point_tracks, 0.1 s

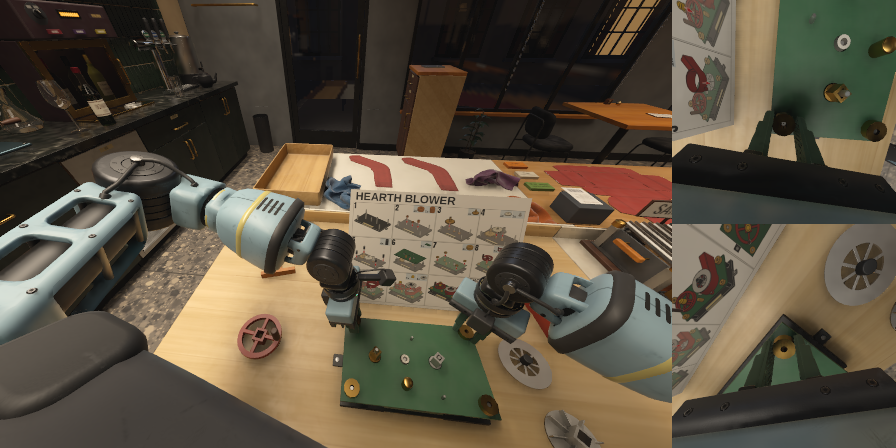R 281 230 481, 0 75 66, 72 45 -52, 27. L 42 213 498, 23 77 60, -22 64 -73, 27. Base. Camera 559, 0 -76 -65
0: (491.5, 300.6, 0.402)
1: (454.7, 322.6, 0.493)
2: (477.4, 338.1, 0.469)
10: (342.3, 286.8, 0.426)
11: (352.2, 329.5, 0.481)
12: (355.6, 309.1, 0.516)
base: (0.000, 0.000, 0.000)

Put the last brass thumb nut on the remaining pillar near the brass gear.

0: (490.9, 301.2, 0.403)
1: (462.1, 326.6, 0.489)
2: (469.2, 335.4, 0.474)
10: (342.4, 287.1, 0.428)
11: (353.2, 323.4, 0.492)
12: (354.6, 314.9, 0.507)
